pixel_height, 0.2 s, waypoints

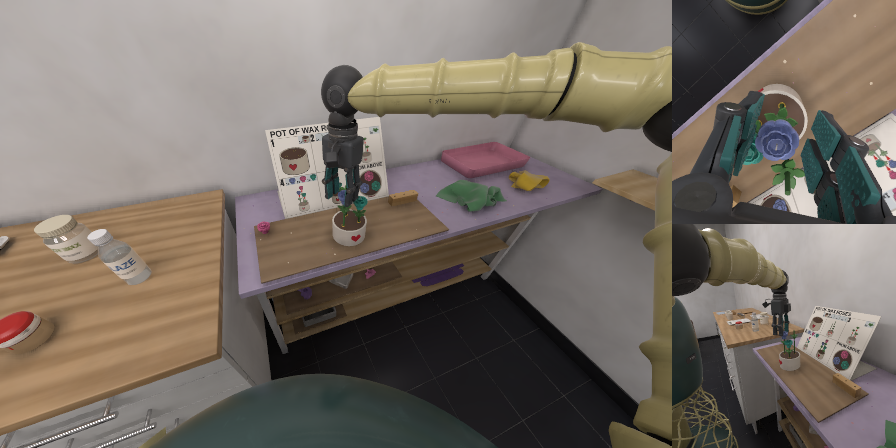R 15 331 489, 0 100 -1, -81 1 58, 48. Camera 527, 0 67 74, 100 0 0

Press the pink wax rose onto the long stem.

R338184219
